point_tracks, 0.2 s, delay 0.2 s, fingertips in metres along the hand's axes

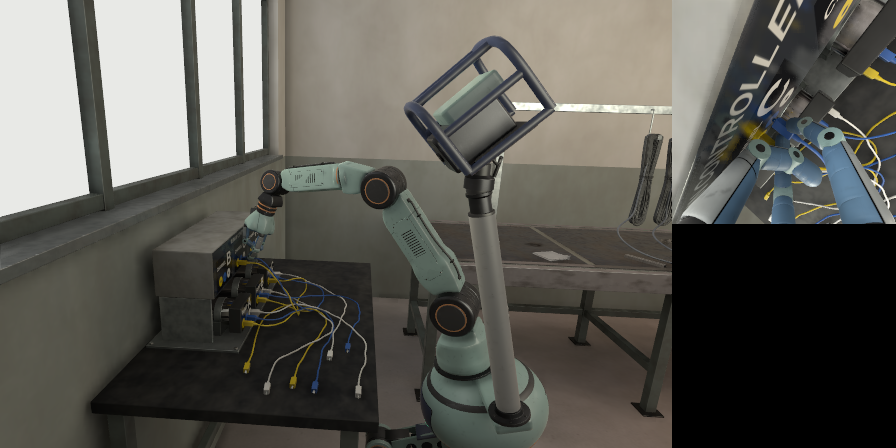R -279 98 1322, -39 89 23, 92 39 7, 20, tips 0 28 103, 12 5 148, -11 5 149. Base. Camera 599, 3 -97 -24
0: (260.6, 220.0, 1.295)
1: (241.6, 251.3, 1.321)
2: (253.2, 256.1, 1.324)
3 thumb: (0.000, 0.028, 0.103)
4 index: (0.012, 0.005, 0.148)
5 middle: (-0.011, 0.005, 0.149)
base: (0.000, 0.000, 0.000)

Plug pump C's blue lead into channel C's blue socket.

0: (261.1, 220.7, 1.295)
1: (244.1, 252.8, 1.322)
2: (251.3, 255.8, 1.324)
4 index: (-0.005, -0.002, 0.140)
5 middle: (0.005, -0.001, 0.140)
